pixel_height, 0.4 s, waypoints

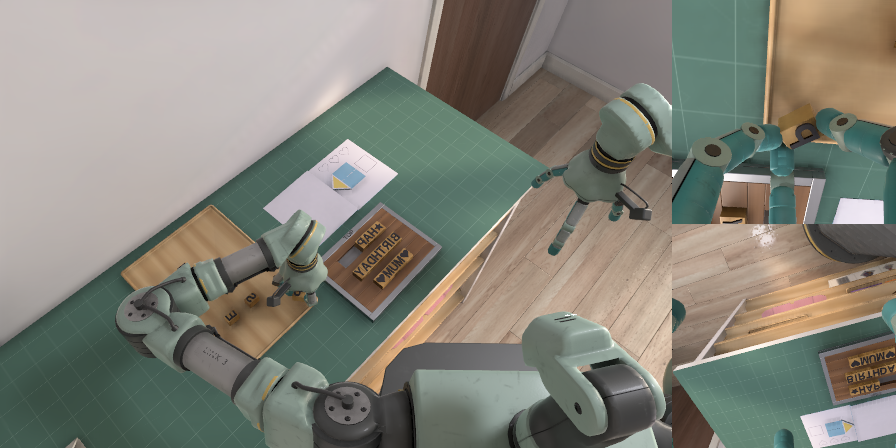R 421 739 499, 0 100 0, -100 0 1, 142, tips 0 -82 147, 71 41 147, -71 41 147. L -57 996 463, 0 100 0, -99 0 13, 19, tips 0 34 147, 7 -5 147, -7 -6 147. Base. Camera 1046, 1 84 54, 100 -1 0

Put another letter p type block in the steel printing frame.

R568213307500500500500 L323273071502522504485t500490497i497507497m503506498 B500500500
